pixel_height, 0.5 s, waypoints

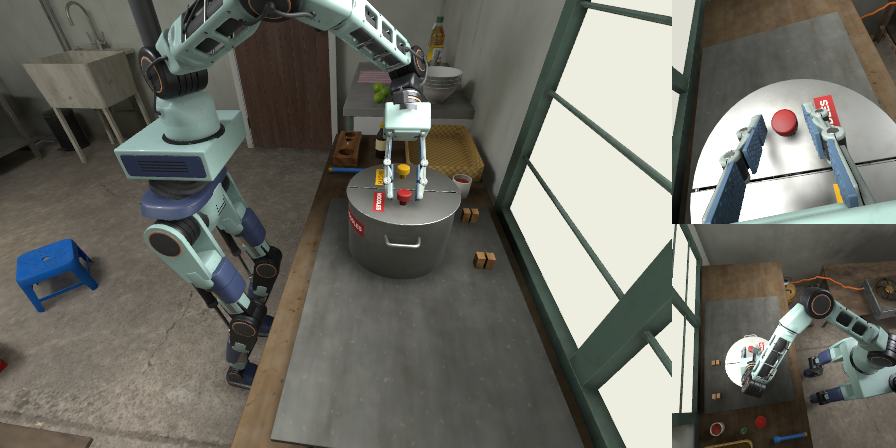R 136 371 575, -6 71 -71, -100 0 9, 48. Base. Camera 587, -2 63 78, 100 3 0

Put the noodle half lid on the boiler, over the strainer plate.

R407155289
